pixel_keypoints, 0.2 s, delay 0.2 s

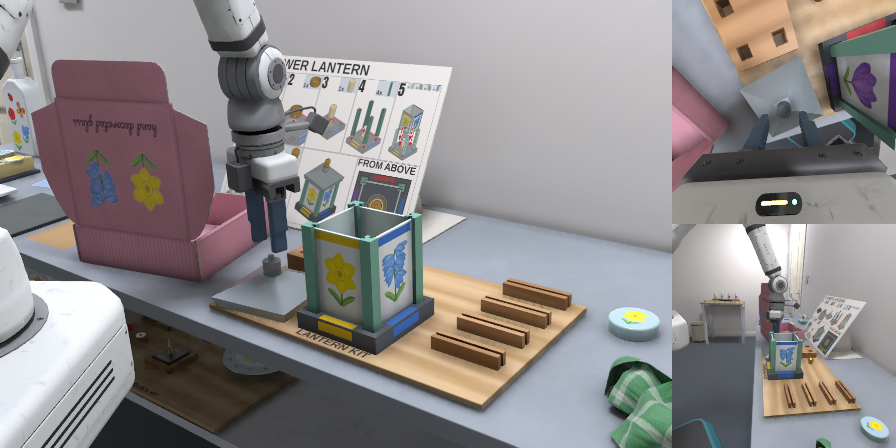R -91 18 1065, 6 93 35, 58 25 -78, 43. Base. Camera 488, -6 -93 -35

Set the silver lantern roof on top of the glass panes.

R426410506 B500500500
